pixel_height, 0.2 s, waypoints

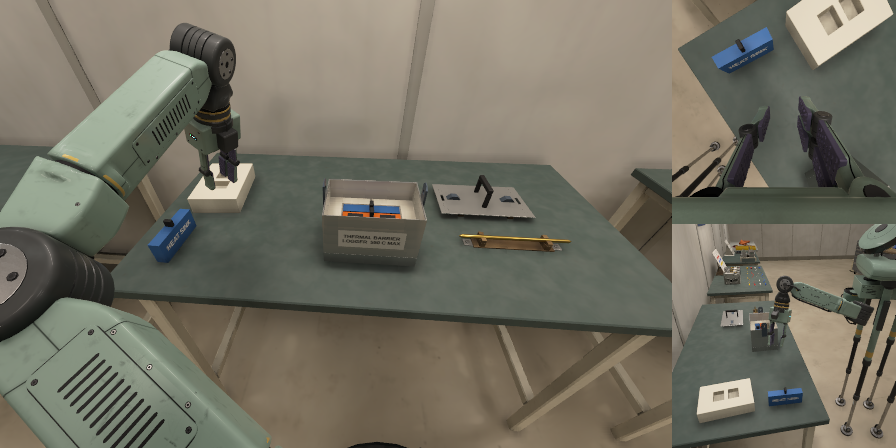R -252 314 532, -23 95 20, 56 -4 82, 36. Base. Camera 517, 0 64 76, 100 0 0

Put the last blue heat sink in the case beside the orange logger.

R196183185498481499500
